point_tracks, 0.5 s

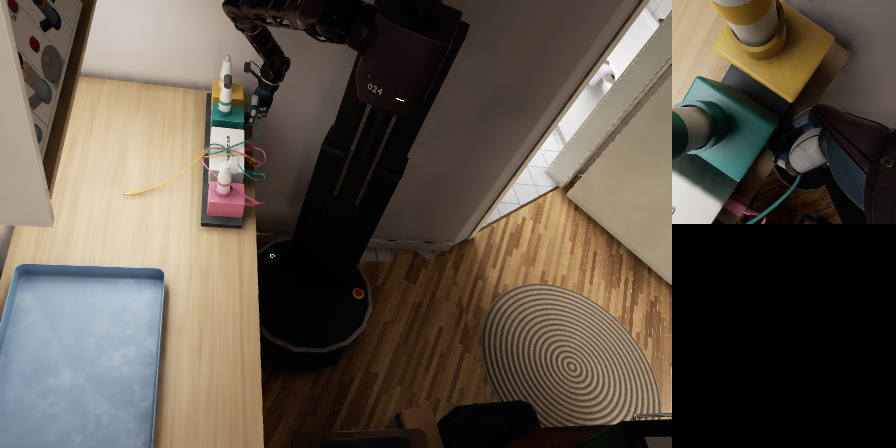R -265 -315 1771, -28 96 -9, -30 -1 95, 5, tips 13 31 103, 21 49 105, 5 49 104, -9 36 47, -18 35 42. Base. Camera 1290, 24 -59 -77
0: (260.5, 84.3, 1.781)
1: (249.7, 120.1, 1.759)
2: (248.3, 121.4, 1.783)
3: (0.013, 0.031, 0.103)
4: (0.021, 0.049, 0.105)
5: (0.005, 0.049, 0.104)
6: (-0.009, 0.036, 0.047)
7: (-0.018, 0.035, 0.042)
base: (0.000, 0.000, 0.000)

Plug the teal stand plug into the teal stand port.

0: (257.9, 84.6, 1.777)
1: (246.7, 120.4, 1.756)
2: (245.6, 121.5, 1.775)
3: (0.018, 0.054, 0.092)
4: (0.018, 0.036, 0.100)
5: (0.004, 0.037, 0.099)
6: (-0.009, 0.037, 0.047)
